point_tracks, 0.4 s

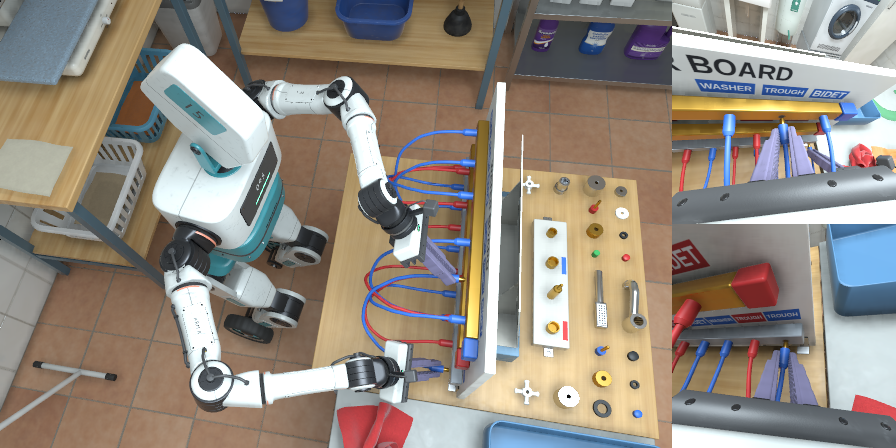R 238 351 1240, 73 14 67, -13 99 -7, 16. L 245 111 1111, 64 62 45, -19 70 -69, 16. Base. Camera 2159, -8 -43 -90
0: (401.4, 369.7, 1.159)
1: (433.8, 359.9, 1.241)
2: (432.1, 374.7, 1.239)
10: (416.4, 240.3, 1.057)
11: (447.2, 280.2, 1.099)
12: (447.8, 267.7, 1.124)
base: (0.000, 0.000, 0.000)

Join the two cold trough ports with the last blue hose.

0: (403.8, 369.8, 1.159)
1: (435.7, 363.2, 1.240)
2: (434.8, 371.6, 1.238)
10: (419.1, 240.6, 1.057)
11: (449.9, 277.8, 1.104)
12: (450.3, 270.6, 1.118)
